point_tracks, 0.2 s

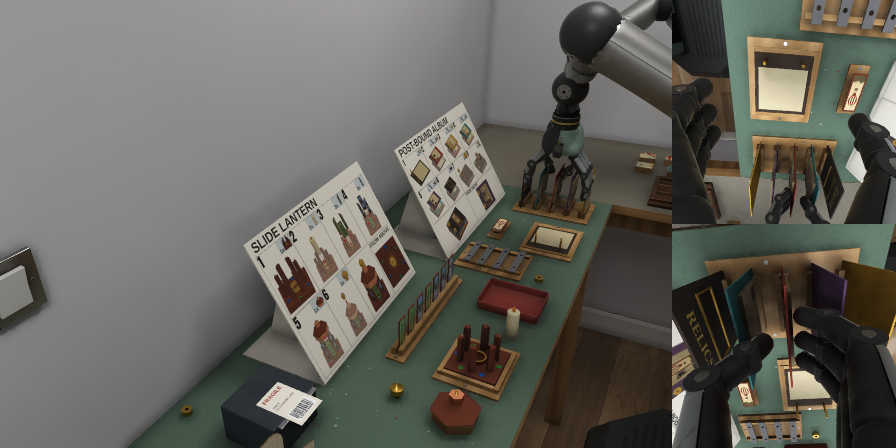R 607 -149 1617, 4 88 48, 86 22 -47, 18, tips 0 -19 145, 23 17 147, 0 17 147, -23 17 147. L 523 -91 1409, 5 88 47, -86 -21 47, 115, tips 0 67 145, 23 -66 147, 0 -66 147, -23 -66 147. Base. Camera 785, -5 -88 -47
0: (564.5, 126.0, 1.560)
1: (551.1, 167.0, 1.626)
2: (565.4, 169.4, 1.609)
3: (0.000, -0.019, 0.145)
4: (0.023, 0.017, 0.147)
5: (0.000, 0.017, 0.147)
6: (-0.023, 0.017, 0.147)
10: (562.6, 136.5, 1.352)
11: (527.0, 179.6, 1.440)
12: (585.9, 189.7, 1.377)
13: (0.000, 0.067, 0.145)
14: (0.023, -0.066, 0.147)
15: (0.000, -0.066, 0.147)
16: (-0.023, -0.066, 0.147)
base: (0.000, 0.000, 0.000)

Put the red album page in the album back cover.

0: (564.4, 126.0, 1.561)
1: (552.9, 167.3, 1.624)
2: (563.4, 169.0, 1.612)
3: (0.000, -0.014, 0.145)
4: (0.023, 0.011, 0.147)
5: (0.000, 0.011, 0.147)
6: (-0.023, 0.011, 0.147)
10: (562.5, 136.4, 1.352)
11: (526.9, 179.5, 1.441)
12: (586.0, 189.7, 1.377)
13: (0.000, 0.068, 0.144)
14: (0.023, -0.067, 0.146)
15: (0.000, -0.067, 0.146)
16: (-0.023, -0.067, 0.146)
